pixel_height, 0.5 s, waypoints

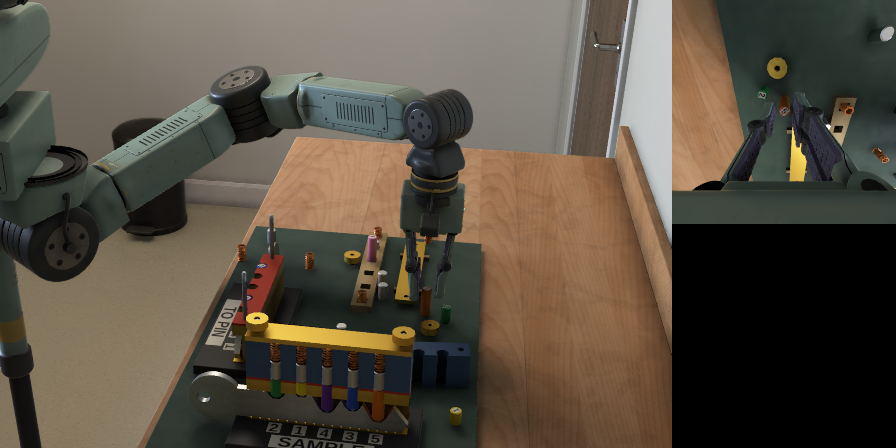R 140 679 1201, 0 100 0, -99 0 15, 22. Base. Camera 744, 1 44 90, 100 -2 0

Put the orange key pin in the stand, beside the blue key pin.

R427283066500500500487 B500500500
